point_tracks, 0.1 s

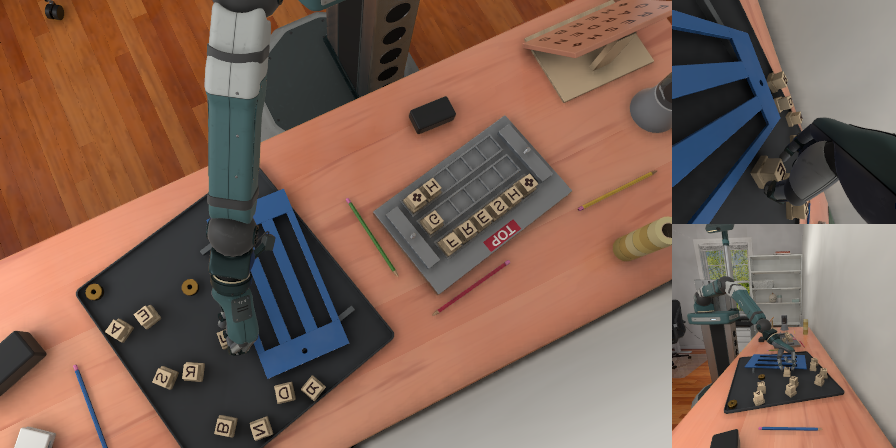R -192 199 1041, -43 43 79, 39 88 -26, 20, tips 15 23 125, 15 73 126, 6 43 74. Base. Camera 1849, 0 -24 -97
0: (248.8, 313.5, 0.947)
1: (223.6, 324.0, 1.047)
2: (231.3, 344.7, 1.036)
3: (0.015, 0.023, 0.125)
4: (0.015, 0.073, 0.126)
5: (0.006, 0.043, 0.074)
base: (0.000, 0.000, 0.000)

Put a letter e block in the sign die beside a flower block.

0: (248.9, 313.9, 0.949)
1: (224.5, 326.3, 1.048)
2: (230.8, 343.3, 1.039)
3: (0.015, 0.028, 0.125)
4: (0.015, 0.067, 0.126)
